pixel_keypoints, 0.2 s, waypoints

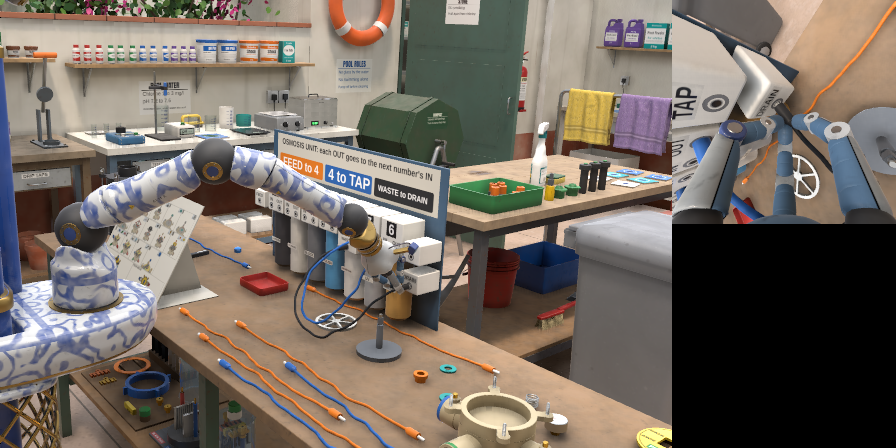R 150 143 1778, 46 60 65, -55 77 -32, 6, tips 0 -9 144, 12 13 147, -6 5 148. Base. Camera 741, 4 -96 -26

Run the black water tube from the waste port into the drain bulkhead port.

R542544506565581505561590507i492490496m510492494 B500500500
